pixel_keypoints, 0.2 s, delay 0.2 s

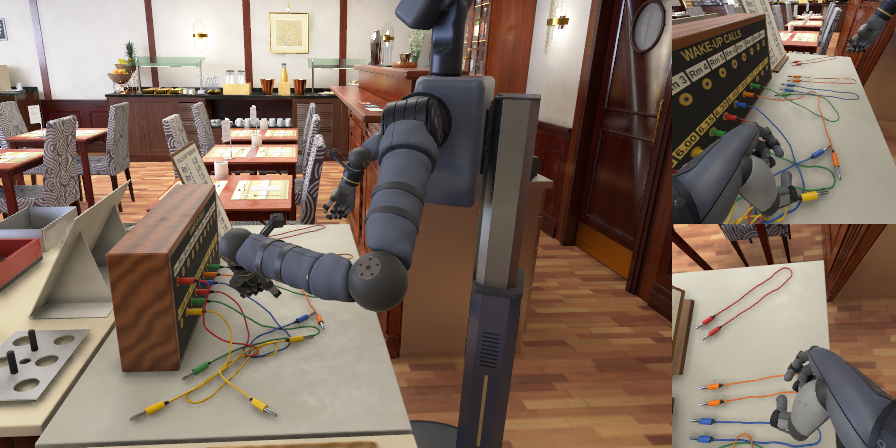R -36 -25 1672, -61 76 -24, 17 42 89, 11, tips 17 28 106, 17 66 108, 7 43 74, -10 40 66, -21 39 59. L -146 159 1156, 48 73 49, 58 16 -80, 11, tips 17 -29 107, 17 -66 108, 6 -44 74, -10 -40 66, -21 -39 60. Camera 635, 1 -95 -31

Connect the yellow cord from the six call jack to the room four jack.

R510447500487483497489491503t500500500i500500500m500500500r500500500l500500499 L409575518440636505436625513t500500500i500500500m500500500r500500500l500500500
